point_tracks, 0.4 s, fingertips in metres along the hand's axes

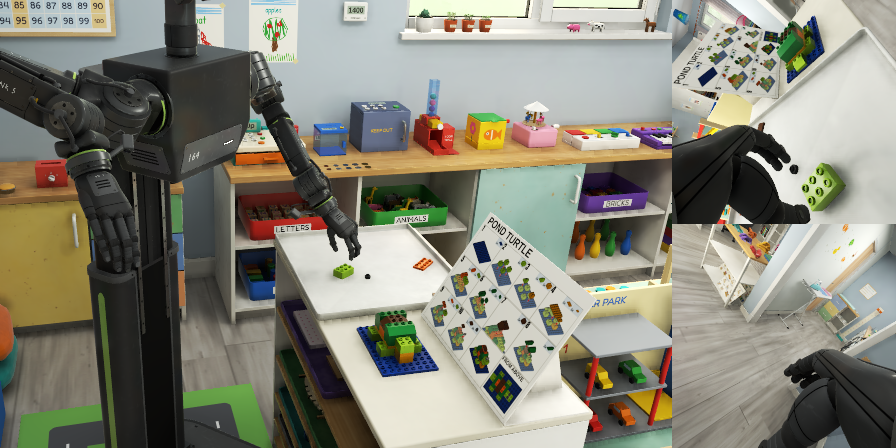R -326 37 1099, -5 91 40, 63 34 -70, 81, tips 13 -10 103, 18 89 104, 3 90 105, -11 90 102, -24 88 86. L 21 73 1933, 13 80 58, -76 -30 58, 45, tips 12 -10 104, 20 -69 105, 5 -68 105, -8 -34 56, -18 -33 50. Base. Camera 910, 5 -92 -40
0: (111.5, 172.4, 1.051)
1: (103.1, 236.2, 1.134)
2: (131.7, 260.9, 1.064)
3 thumb: (0.013, -0.010, 0.103)
4 index: (0.018, 0.089, 0.104)
5 middle: (0.003, 0.090, 0.105)
6 ring: (-0.011, 0.090, 0.102)
7 little: (-0.024, 0.088, 0.086)
10: (337.1, 213.7, 1.863)
11: (333.5, 246.8, 1.952)
12: (352.5, 254.8, 1.913)
13 thumb: (0.012, -0.010, 0.104)
14 index: (0.020, -0.069, 0.105)
15 middle: (0.005, -0.068, 0.105)
16 ring: (-0.008, -0.034, 0.056)
17 little: (-0.018, -0.033, 0.050)
base: (0.000, 0.000, 0.000)

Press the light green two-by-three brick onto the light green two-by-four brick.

0: (111.4, 172.3, 1.051)
1: (103.1, 236.1, 1.134)
2: (131.7, 260.8, 1.064)
10: (335.4, 223.9, 1.867)
11: (331.8, 256.5, 1.956)
12: (350.9, 264.7, 1.918)
13 thumb: (0.012, -0.011, 0.104)
15 middle: (0.005, -0.069, 0.105)
17 little: (-0.018, -0.033, 0.049)
